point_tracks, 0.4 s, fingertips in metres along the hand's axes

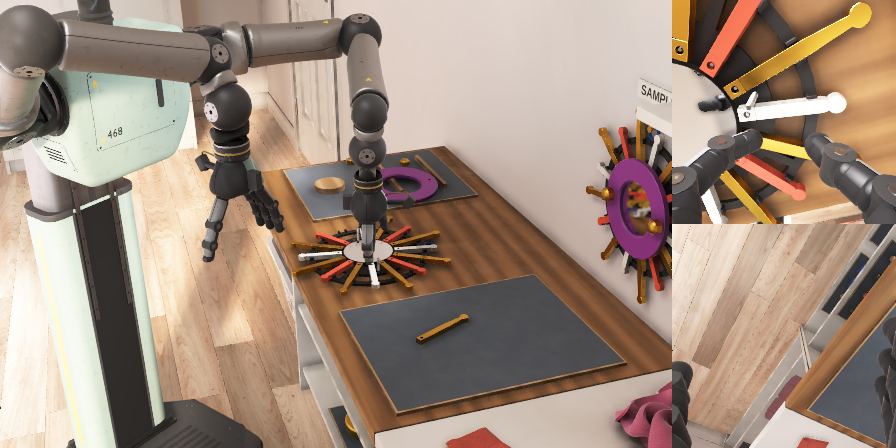R -165 21 1517, 4 90 43, 63 -36 69, 126, tips 0 -75 145, 23 74 147, 0 74 147, -23 74 147. L 73 58 1879, 4 89 45, -13 45 -88, 29, tips 0 24 145, 23 -100 131, 0 -23 146, -23 -99 133. Base. Camera 939, -4 -90 -43
0: (233.3, 170.6, 1.465)
1: (208.5, 251.2, 1.467)
2: (268.6, 220.0, 1.568)
3 thumb: (0.000, -0.075, 0.145)
4 index: (0.023, 0.074, 0.147)
5 middle: (0.000, 0.074, 0.147)
6 ring: (-0.023, 0.074, 0.147)
10: (367.7, 199.5, 1.825)
11: (367.9, 255.9, 1.857)
12: (370.1, 244.9, 1.900)
13 thumb: (0.000, 0.024, 0.145)
14 index: (0.023, -0.100, 0.131)
15 middle: (0.000, -0.023, 0.146)
16 ring: (-0.023, -0.099, 0.133)
base: (0.000, 0.000, 0.000)

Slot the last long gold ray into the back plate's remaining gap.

0: (233.3, 170.7, 1.466)
1: (208.6, 251.4, 1.468)
2: (268.7, 220.1, 1.568)
10: (395.2, 220.5, 1.729)
11: (399.1, 279.6, 1.760)
12: (392.9, 267.9, 1.804)
14 index: (0.023, -0.104, 0.128)
16 ring: (-0.023, -0.100, 0.132)
